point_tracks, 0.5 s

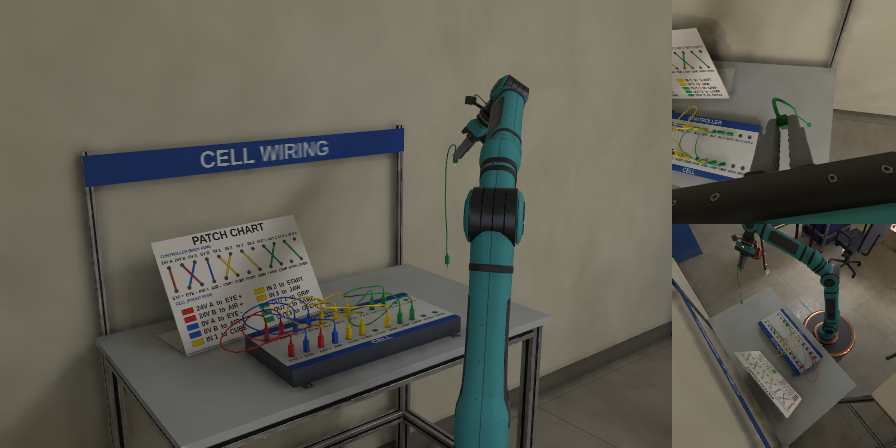R 357 -202 1843, -50 67 55, 59 -20 78, 11. Camera 694, -2 -97 -24
0: (484.2, 122.2, 1.777)
1: (455.7, 154.0, 1.831)
2: (460.3, 152.7, 1.855)

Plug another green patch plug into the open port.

0: (484.3, 122.2, 1.777)
1: (456.6, 153.7, 1.835)
2: (459.6, 152.9, 1.851)
